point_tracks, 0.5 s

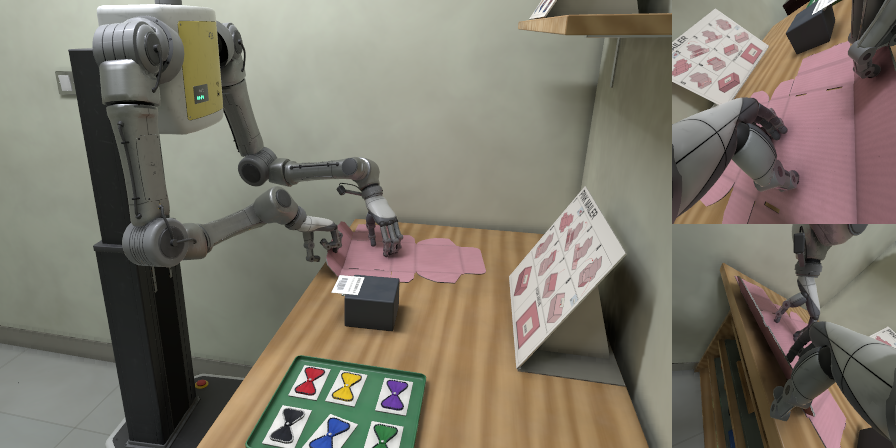R -26 89 1477, 24 90 37, 83 -38 40, 26, tips 15 21 122, 17 80 123, 7 47 81, -11 43 71. L 129 68 1577, 2 94 35, -50 -29 82, 62, tips 13 -13 133, 24 -93 135, 6 -90 135, -11 -94 131. Base. Camera 1430, -1 -94 -35
0: (315.0, 215.9, 1.432)
1: (318.8, 258.3, 1.467)
2: (332.8, 251.6, 1.486)
3: (0.015, 0.021, 0.122)
4: (0.017, 0.080, 0.123)
5: (0.007, 0.047, 0.081)
6: (-0.011, 0.043, 0.071)
10: (379.0, 207.5, 1.535)
11: (370.9, 241.4, 1.610)
12: (386.5, 250.5, 1.543)
13: (0.013, -0.013, 0.133)
14: (0.024, -0.093, 0.135)
15: (0.006, -0.090, 0.135)
16: (-0.011, -0.094, 0.131)
base: (0.000, 0.000, 0.000)

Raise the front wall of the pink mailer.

0: (314.0, 218.7, 1.420)
1: (317.6, 261.4, 1.455)
2: (331.8, 254.7, 1.473)
3: (0.015, 0.022, 0.122)
4: (0.017, 0.080, 0.124)
6: (-0.010, 0.043, 0.071)
10: (377.8, 212.9, 1.542)
11: (368.8, 246.0, 1.620)
12: (385.2, 256.0, 1.548)
13: (0.012, -0.009, 0.134)
14: (0.025, -0.093, 0.136)
15: (0.006, -0.093, 0.136)
